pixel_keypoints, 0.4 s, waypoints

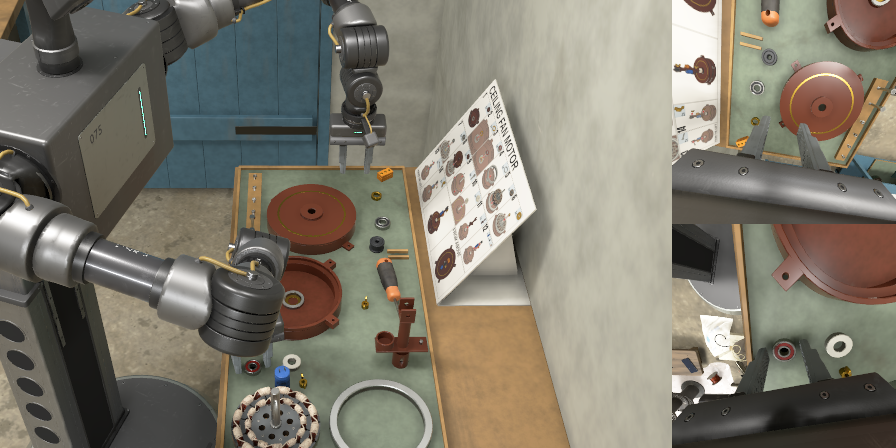R -153 254 1565, -3 73 69, 95 -18 24, 44. L 39 -119 1770, -4 73 68, -100 -1 -5, 39. Base. Camera 1294, 4 -73 -69

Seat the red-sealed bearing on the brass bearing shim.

R414642500401709501432699500 L521343500 B500500500
